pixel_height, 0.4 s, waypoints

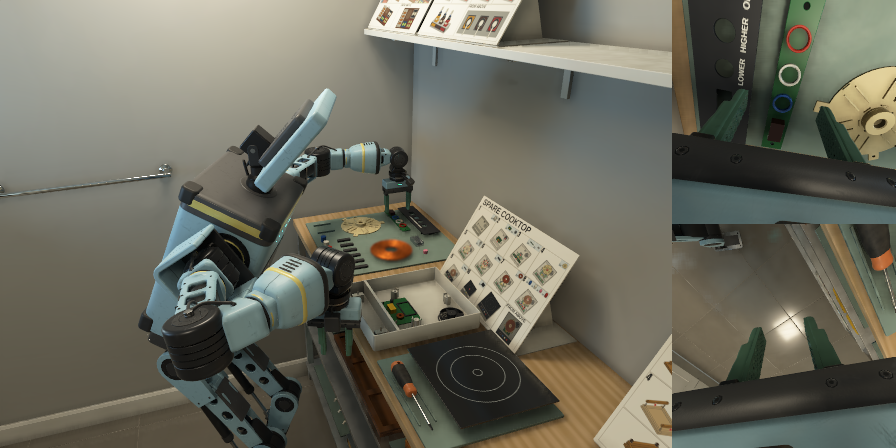R -29 704 884, 0 100 1, 99 0 -12, 44. L 212 783 1842, 0 100 0, -97 0 -25, 77. Base. Camera 855, -2 42 91, 100 4 0

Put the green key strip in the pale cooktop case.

R335347152 L395216028499500500465 B500500500
